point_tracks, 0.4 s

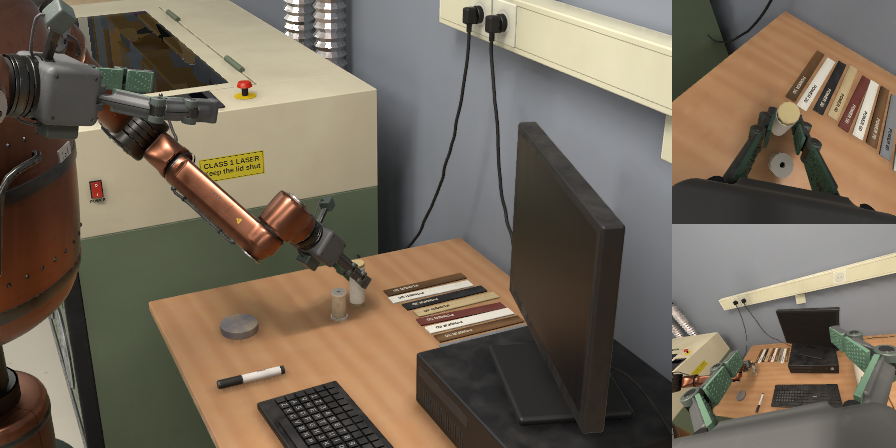R -177 -148 1103, 77 -3 64, 61 32 -72, 138. L 41 109 2011, 51 47 72, 68 29 -68, 29. Camera 994, -3 -91 -41
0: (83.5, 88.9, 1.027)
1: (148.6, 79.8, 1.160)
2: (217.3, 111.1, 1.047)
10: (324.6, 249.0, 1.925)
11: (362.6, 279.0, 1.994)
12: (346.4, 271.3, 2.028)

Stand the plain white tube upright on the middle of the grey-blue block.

0: (83.6, 88.6, 1.027)
1: (148.7, 79.5, 1.160)
2: (217.4, 110.8, 1.047)
10: (320.3, 240.0, 1.918)
11: (357.5, 269.9, 1.990)
12: (343.4, 263.3, 2.019)
